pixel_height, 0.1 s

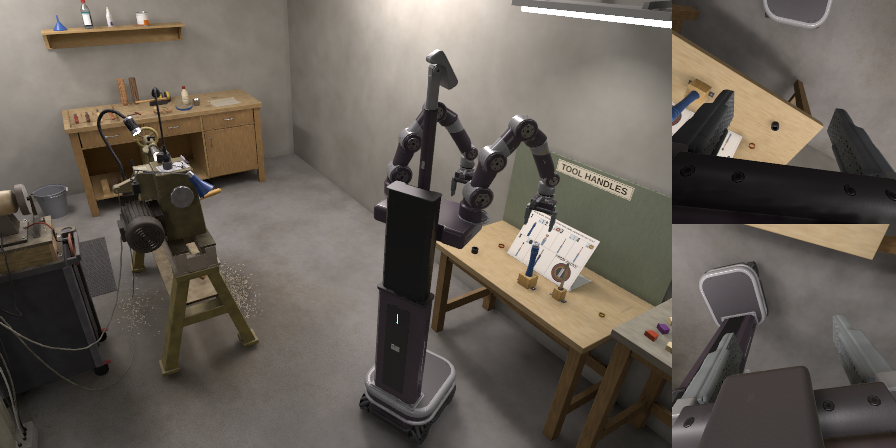R 889 1021 1801, 1 100 0, 79 0 -61, 94. L 612 997 2037, 1 100 0, -79 0 61, 94. Base. Camera 1524, 0 49 87, 100 0 0

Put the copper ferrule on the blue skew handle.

R538224500500500501500 L464195525500500501500 B537483469
